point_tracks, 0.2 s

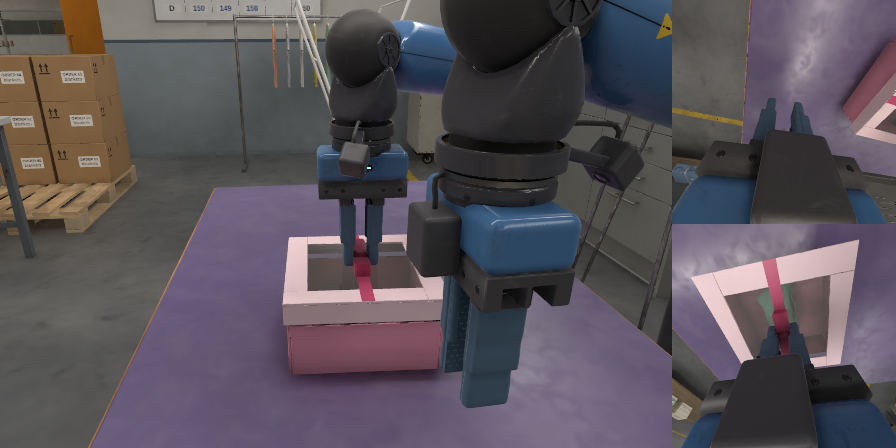R 28 32 561, 1 93 37, 100 -3 5, 17. L 91 96 315, 0 93 36, -16 -35 92, 24. Base. Camera 340, -1 -93 -36
0: (360.3, 149.9, 0.517)
1: (343.2, 251.1, 0.560)
2: (374.9, 250.1, 0.562)
10: (493.3, 194.1, 0.272)
11: (458.8, 347.9, 0.335)
12: (487.4, 390.3, 0.295)
base: (0.000, 0.000, 0.000)

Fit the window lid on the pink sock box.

0: (360.0, 154.5, 0.520)
1: (350.2, 254.7, 0.563)
2: (367.2, 254.1, 0.564)
10: (493.1, 193.6, 0.272)
11: (458.7, 347.3, 0.336)
12: (487.3, 389.6, 0.295)
